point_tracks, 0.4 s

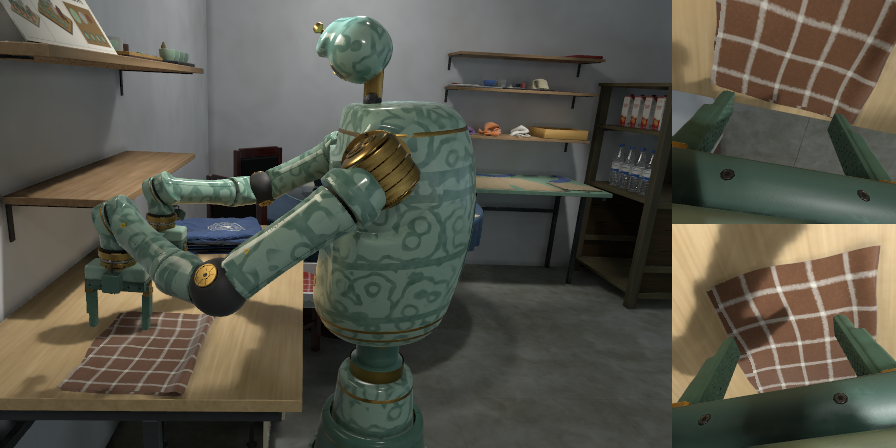R -432 122 1259, -10 96 25, 99 9 5, 90. L -425 191 1005, -9 96 26, 100 8 6, 90. Base. Camera 1397, 5 -96 -26
0: (160.4, 225.6, 1.229)
1: (137.2, 270.5, 1.257)
2: (182.2, 274.4, 1.262)
10: (117.9, 262.7, 0.974)
11: (147.6, 321.9, 1.009)
12: (90.6, 318.2, 1.002)
base: (0.000, 0.000, 0.000)

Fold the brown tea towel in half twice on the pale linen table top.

0: (161.8, 251.4, 1.227)
1: (140.2, 296.7, 1.255)
2: (185.2, 299.0, 1.259)
10: (126.1, 288.1, 1.006)
11: (156.5, 344.0, 1.040)
12: (101.4, 342.1, 1.035)
